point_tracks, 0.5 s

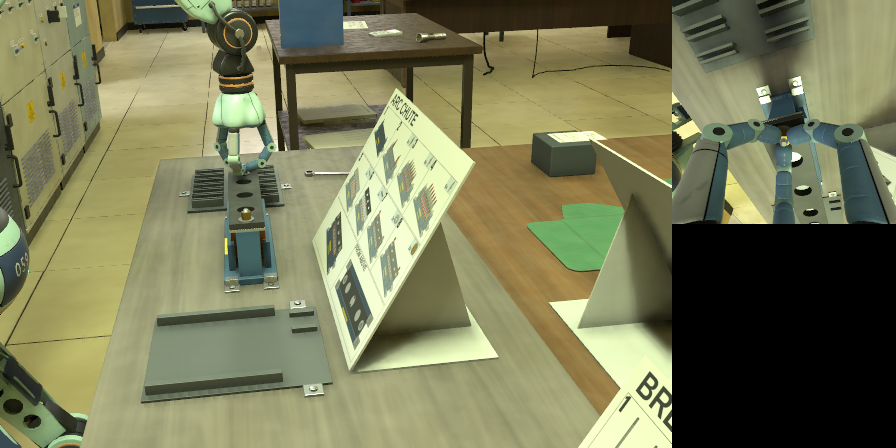R -167 -93 1393, 3 93 37, 79 20 -58, 8, tips 0 -12 132, 10 7 132, -10 6 132. Base. Camera 530, -3 -93 -37
0: (237.3, 106.1, 1.348)
1: (237.1, 170.2, 1.401)
2: (248.1, 172.7, 1.385)
3: (0.000, -0.012, 0.132)
4: (0.010, 0.007, 0.132)
5: (-0.010, 0.006, 0.132)
base: (0.000, 0.000, 0.000)

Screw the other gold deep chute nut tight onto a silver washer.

0: (236.5, 105.4, 1.350)
1: (243.8, 169.0, 1.403)
2: (240.3, 172.4, 1.384)
3: (0.000, 0.002, 0.121)
4: (-0.008, -0.004, 0.116)
5: (0.009, -0.004, 0.116)
